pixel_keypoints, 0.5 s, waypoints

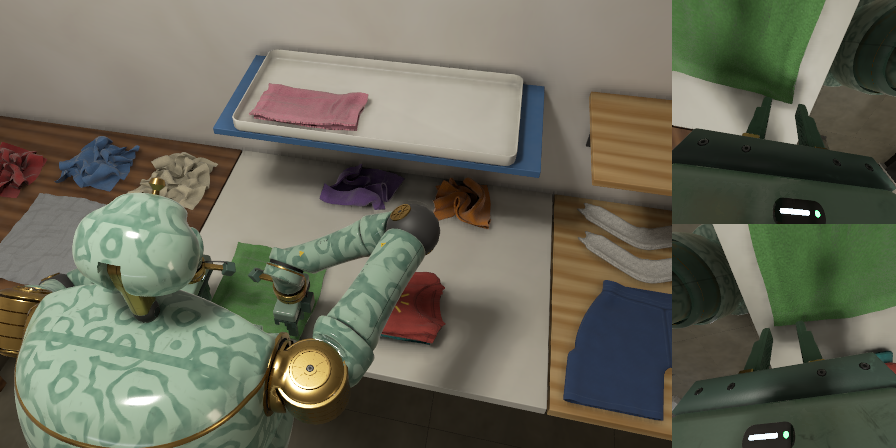R -88 221 1368, 4 66 75, 24 -74 63, 34. L -307 184 1413, 4 66 75, -23 74 -63, 34. Base. Camera 1217, -4 -67 -74

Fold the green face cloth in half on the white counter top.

R452617520 L359587519366646518374618518 B500500500
